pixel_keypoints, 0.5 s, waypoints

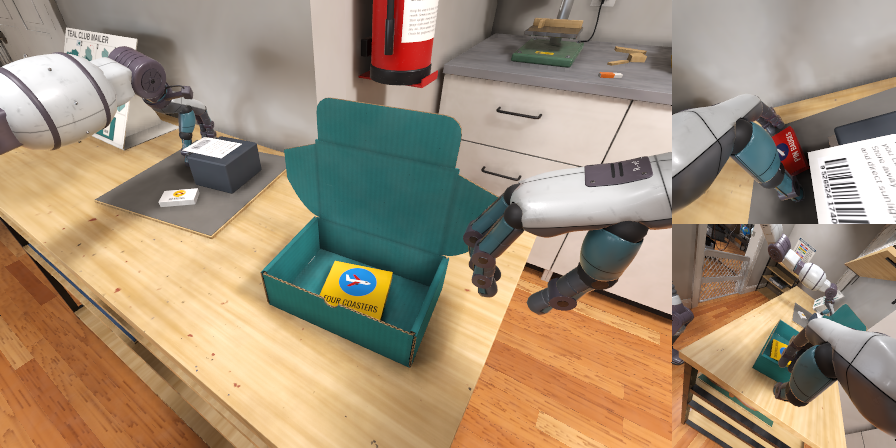R 188 67 366, -9 74 67, -88 -38 30, 30, tips 21 33 153, 30 83 154, 6 83 154. L -367 -206 946, 2 78 62, -14 62 -77, 108, tips 21 6 153, 30 -122 155, 6 -122 155. Base. Camera 441, -3 -79 -62

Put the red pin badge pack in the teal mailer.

R743460498701610500656581497t500500500i500501500m500499500 L351318499354399504373370495t500493500i500508500m500507500 B500500500
